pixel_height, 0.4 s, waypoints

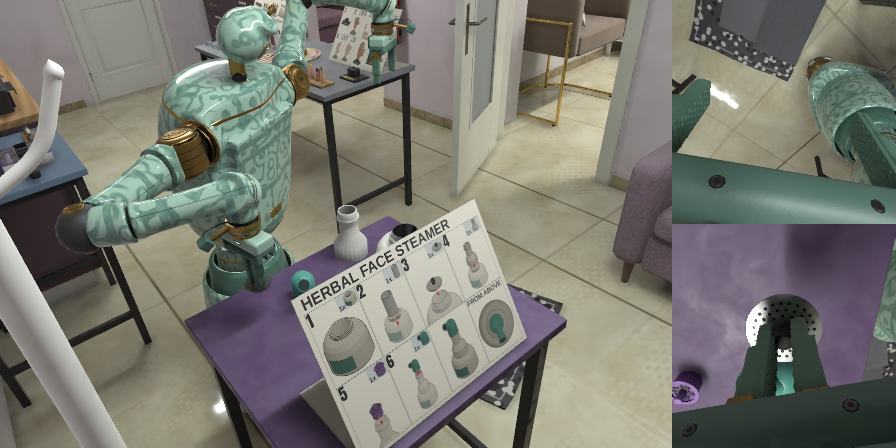R -237 676 839, -1 100 0, -75 -1 67, 13. L 103 505 1587, 0 100 0, -45 0 -89, 110. Base. Camera 792, -5 55 83, 100 10 0

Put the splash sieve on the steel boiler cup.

R325244150500444499487 L384072288 B500500500
